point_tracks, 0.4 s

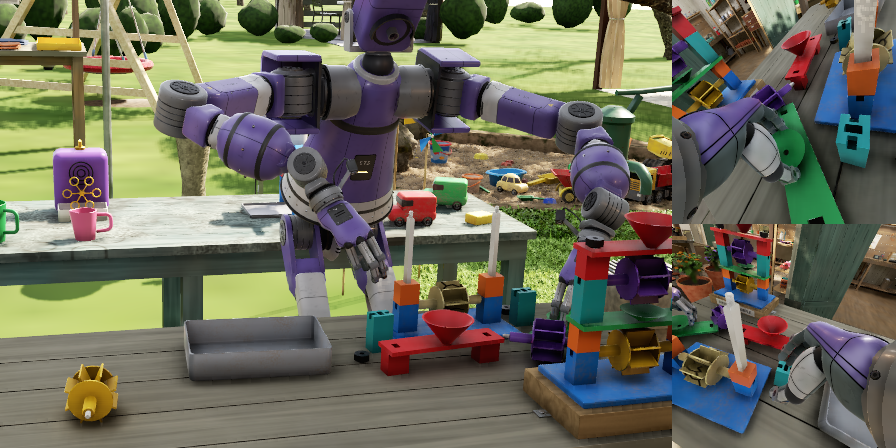R 65 83 1770, 35 86 37, 36 25 -90, 44, tips 15 17 124, 24 76 125, 7 76 125, -10 40 66. L 435 174 1838, -13 94 30, 44 -21 87, 57, tips 15 -11 124, 24 -84 125, 6 -82 125, -10 -43 56. Base. Camera 665, 4 -97 -25
0: (348.2, 211.8, 1.726)
1: (363.8, 263.3, 1.799)
2: (377.5, 273.4, 1.742)
3: (0.015, 0.017, 0.124)
4: (0.024, 0.076, 0.125)
5: (0.007, 0.076, 0.125)
6: (-0.010, 0.040, 0.066)
10: (576.2, 255.4, 1.802)
11: (567.8, 308.4, 1.871)
12: (558.2, 320.3, 1.804)
13: (0.015, -0.011, 0.124)
14: (0.024, -0.084, 0.125)
15: (0.006, -0.082, 0.125)
16: (-0.010, -0.043, 0.056)
base: (0.000, 0.000, 0.000)

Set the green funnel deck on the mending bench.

4: (0.024, 0.075, 0.125)
5: (0.007, 0.075, 0.125)
10: (577.6, 259.1, 1.802)
11: (566.2, 312.5, 1.867)
12: (558.7, 322.3, 1.812)
13: (0.018, -0.033, 0.121)
14: (0.023, -0.072, 0.124)
15: (0.006, -0.073, 0.124)
